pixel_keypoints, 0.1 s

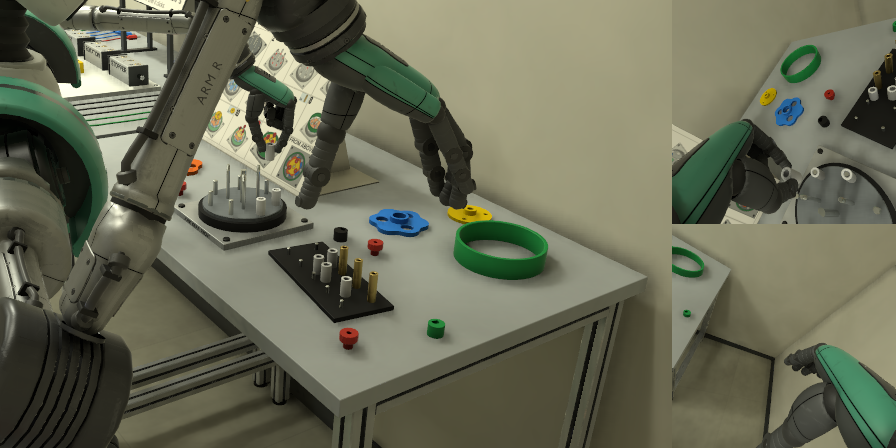R 33 -28 685, -7 91 41, 94 -8 32, 96, tips 15 -12 123, 21 106 124, 4 106 125, -13 107 122, -28 104 102. L -110 -135 1439, -6 91 41, -100 -3 -9, 4, tips 15 -32 124, 16 -58 125, 7 -45 62, -10 -43 56, -22 -42 51. Base. Camera 1469, 7 -91 -41

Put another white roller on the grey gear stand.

R554229500 L433291525425391524436391524t501489497i501510497m500500500r500500500l501500500 B500500500
